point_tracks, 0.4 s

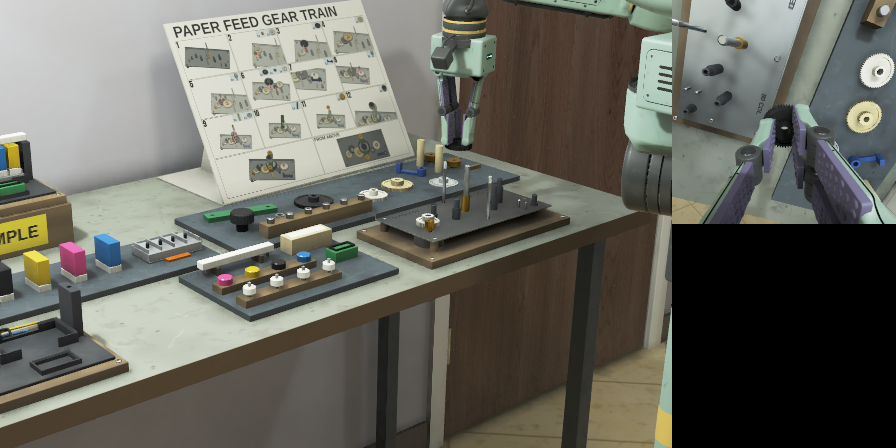R 187 -140 1698, -1 94 34, -85 -19 49, 14. Base. Camera 570, 1 -94 -34
0: (462.2, 52.5, 1.656)
1: (468.8, 132.6, 1.689)
2: (448.4, 129.3, 1.706)
base: (0.000, 0.000, 0.000)

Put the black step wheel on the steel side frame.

0: (444.7, 64.4, 1.569)
1: (447.6, 148.1, 1.604)
2: (435.1, 146.0, 1.614)
